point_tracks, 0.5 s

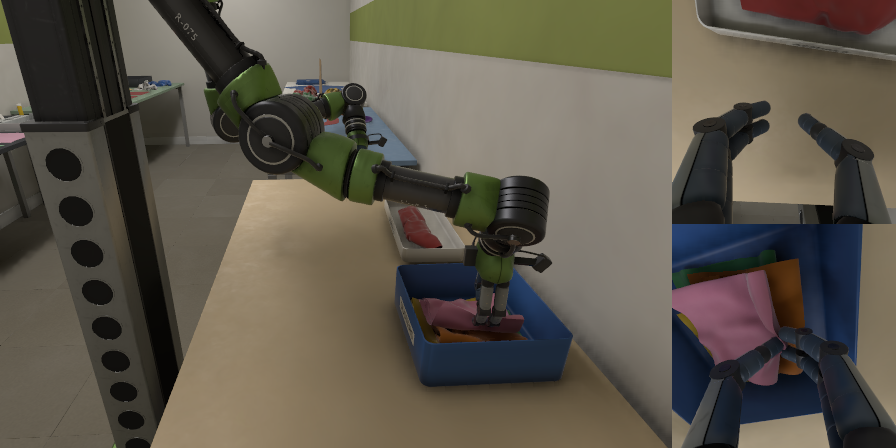R 252 159 728, 0 91 40, -10 40 -91, 0, tips 0 -9 145, 12 3 146, -12 2 146. L 69 -119 1240, 9 91 41, 6 40 -91, 31, tips 0 25 146, 12 -23 146, -12 -23 147. Base. Camera 524, 0 -91 -40
0: (493.1, 254.0, 0.680)
1: (481.4, 312.7, 0.738)
2: (483.9, 319.7, 0.719)
3: (0.000, -0.009, 0.145)
4: (0.012, 0.003, 0.146)
5: (-0.012, 0.002, 0.146)
10: (356.1, 141.3, 1.192)
11: (359.8, 184.8, 1.217)
12: (358.0, 179.3, 1.263)
13: (0.000, 0.025, 0.146)
14: (0.012, -0.023, 0.146)
15: (-0.012, -0.023, 0.147)
base: (0.000, 0.000, 0.000)

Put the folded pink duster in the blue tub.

0: (494.1, 256.2, 0.674)
1: (480.6, 310.6, 0.743)
2: (486.7, 327.5, 0.700)
3: (0.000, -0.024, 0.145)
4: (0.012, 0.022, 0.146)
5: (-0.012, 0.023, 0.146)
13: (0.000, 0.024, 0.146)
